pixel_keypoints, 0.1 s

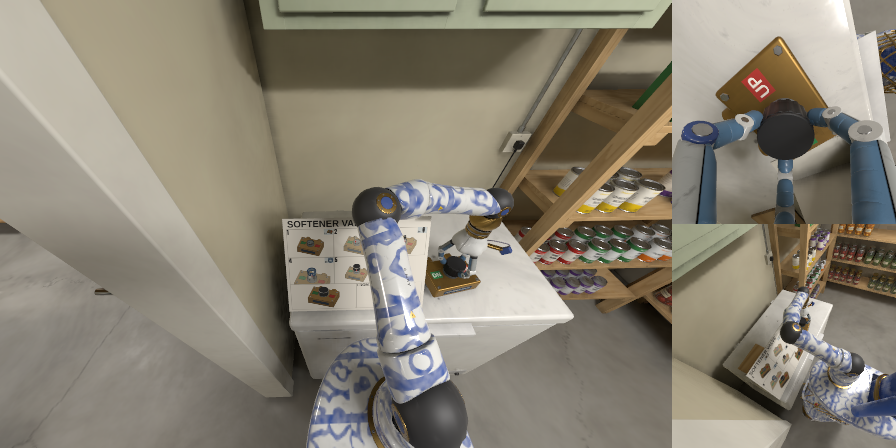R 386 128 724, -1 72 70, -82 40 -41, 53, tips 0 -33 146, 32 17 146, -29 18 146. Base. Camera 702, 0 -70 -71

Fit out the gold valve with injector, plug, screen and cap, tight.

R635523498624549506611569495t500500500i501501500m499501500 B500500500
